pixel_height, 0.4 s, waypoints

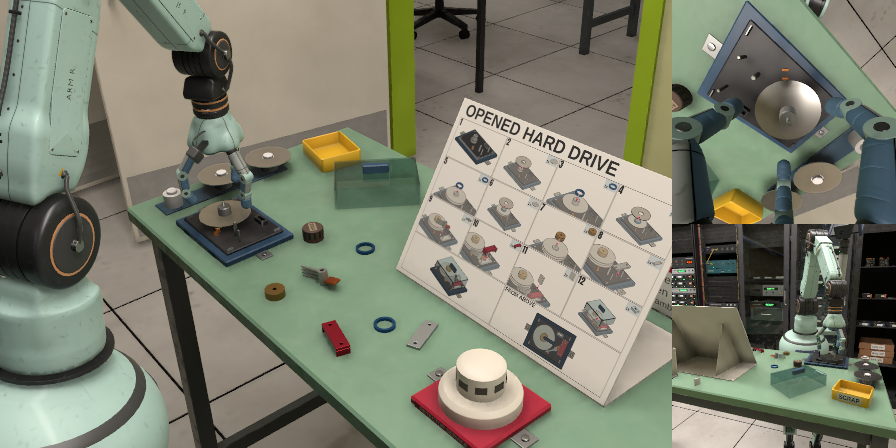R -239 674 1255, 1 100 0, -73 0 69, 97, tips 0 -56 147, 49 28 147, -49 28 146. Base. Camera 748, -3 51 86, 100 6 0

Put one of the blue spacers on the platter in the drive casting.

R267197073500481500463t500518494i481489490m518490490
